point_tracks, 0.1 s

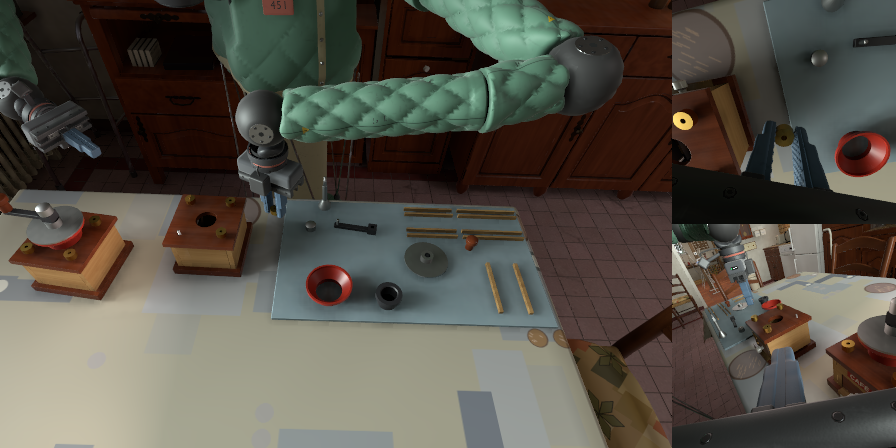R -495 -150 820, 83 54 -15, -52 63 -58, 0. L -121 -31 801, -3 66 75, 89 35 -27, 18. Base. Camera 716, 3 -66 -75
0: (48.7, 119.3, 0.837)
1: (95.7, 146.5, 0.825)
2: (87.2, 151.7, 0.814)
10: (268.3, 160.4, 0.711)
11: (282.4, 210.5, 0.796)
12: (266.0, 203.9, 0.806)
base: (0.000, 0.000, 0.000)

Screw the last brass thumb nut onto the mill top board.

0: (48.6, 119.3, 0.837)
1: (95.7, 146.5, 0.825)
2: (87.1, 151.7, 0.814)
10: (246.2, 159.5, 0.697)
11: (261.4, 208.4, 0.786)
12: (246.9, 206.7, 0.788)
